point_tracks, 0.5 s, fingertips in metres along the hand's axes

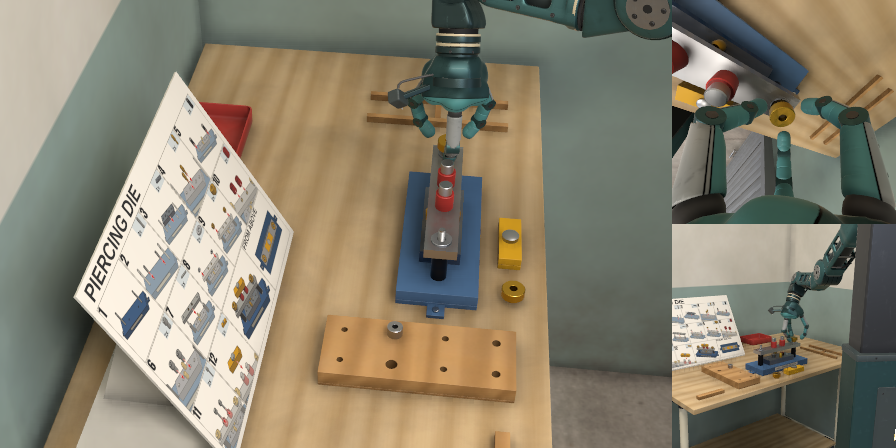R 162 -124 1564, 1 63 78, 4 -78 62, 47, tips 0 -31 152, 27 16 152, -28 16 152. Base. Camera 1849, 0 -76 -66
0: (454.8, 75.2, 1.471)
1: (448.8, 153.7, 1.544)
2: (447.7, 119.6, 1.585)
3 thumb: (0.000, -0.031, 0.152)
4 index: (0.027, 0.016, 0.152)
5 middle: (-0.028, 0.016, 0.152)
base: (0.000, 0.000, 0.000)

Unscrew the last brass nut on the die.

0: (440.2, 70.9, 1.483)
1: (428.3, 144.9, 1.562)
2: (467.7, 131.5, 1.569)
3 thumb: (0.000, -0.027, 0.152)
4 index: (0.023, 0.013, 0.152)
5 middle: (-0.023, 0.014, 0.152)
